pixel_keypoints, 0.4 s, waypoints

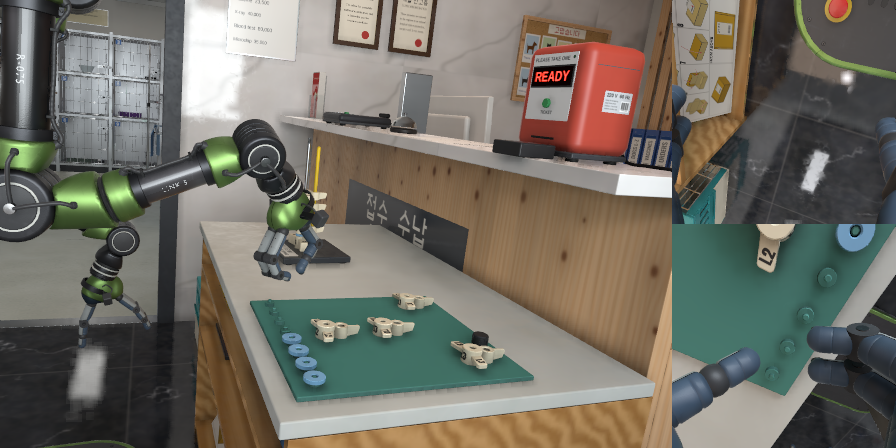R -78 92 929, -1 98 20, -64 15 -75, 29, tips 0 -24 129, 12 22 130, -12 22 130. L -534 260 1292, 13 94 31, -89 24 -38, 126, tips 0 75 145, 12 -74 147, -12 -74 147. Base. Camera 1118, 9 -97 -21

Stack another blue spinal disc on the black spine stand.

R464523400471628405444637401t500499500i500501500m500501500 L267592500248674500311645500 B500500500
